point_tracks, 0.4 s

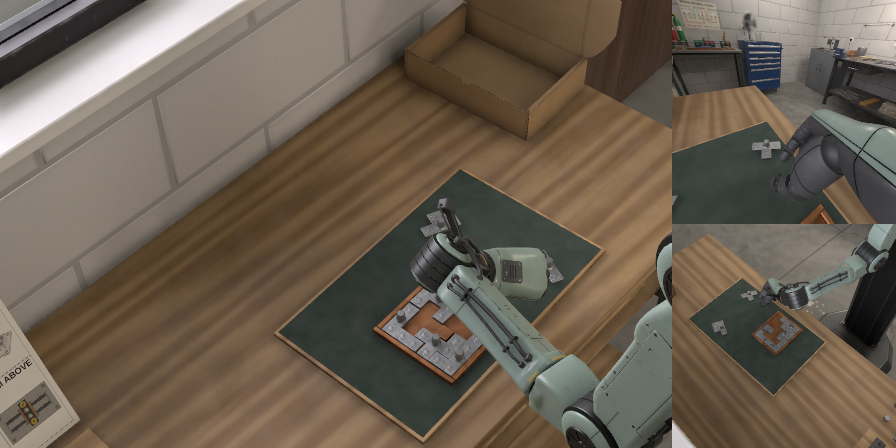R 287 82 1798, 6 19 98, 100 0 -6, 11, tips 19 35 149, 21 78 150, 8 52 88, -14 48 79. Base. Camera 1479, -5 -67 -74
0: (518.4, 261.7, 1.680)
1: (501.0, 273.3, 1.799)
2: (520.3, 273.3, 1.797)
3: (0.019, 0.035, 0.149)
4: (0.021, 0.078, 0.150)
5: (0.008, 0.052, 0.088)
6: (-0.014, 0.048, 0.079)
base: (0.000, 0.000, 0.000)

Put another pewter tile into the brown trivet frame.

0: (557.1, 240.6, 1.714)
1: (537.2, 251.7, 1.833)
2: (556.1, 251.3, 1.832)
3: (0.020, 0.035, 0.149)
4: (0.020, 0.077, 0.150)
5: (0.008, 0.053, 0.090)
6: (-0.014, 0.048, 0.080)
